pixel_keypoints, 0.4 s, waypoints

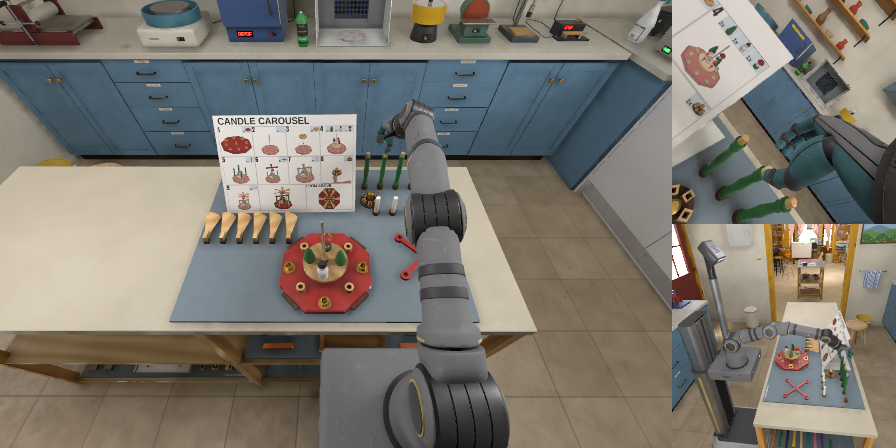R 150 -240 868, -3 51 86, -19 -85 50, 29, tips 13 19 105, 20 60 105, 5 60 106. Base. Head 0 52. Camera 722, 0 -62 -78

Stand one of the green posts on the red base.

R555333501548389504545375499t500501500i500499501m500500500 B501500500 E500500
